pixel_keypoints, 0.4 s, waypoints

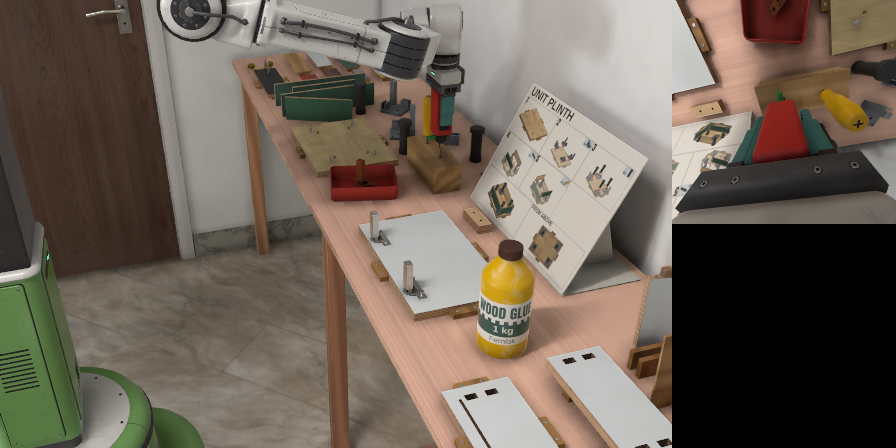R 248 -254 1804, 3 86 51, -25 -49 84, 46. Camera 864, -3 -86 -51

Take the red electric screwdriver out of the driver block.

R607224479609307481601294477
